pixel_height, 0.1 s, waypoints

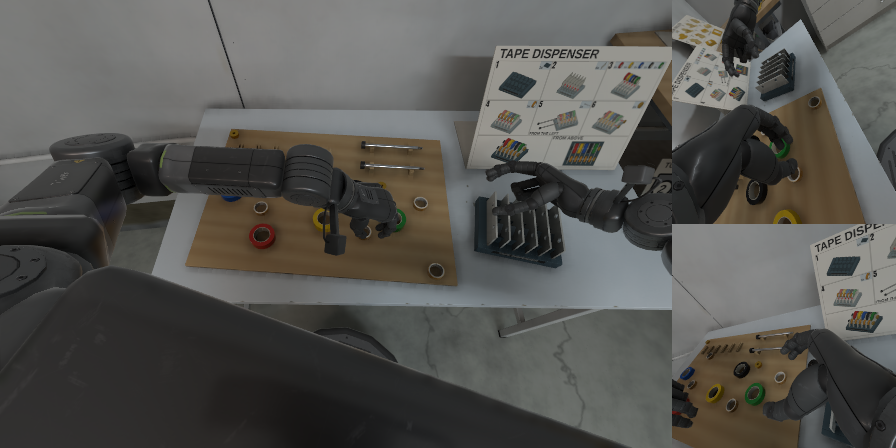R 315 481 335, -84 53 9, 15 6 99, 74, tips 15 2 124, 23 91 125, 6 91 125, -10 40 66, -21 39 59. L 71 530 272, 3 100 2, -98 4 -20, 20, tips 15 -29 125, 24 -65 126, 6 -64 126, -10 -40 66, -21 -40 59. Base. Head 19 61. Camera 673, 0 88 48, 100 0 0

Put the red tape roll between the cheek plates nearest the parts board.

R496191192499499500499i500500500m500500500r500500500l500500500 L371231143500502500501t500500500i501500500r500500500l499500500 B487552473 E500497
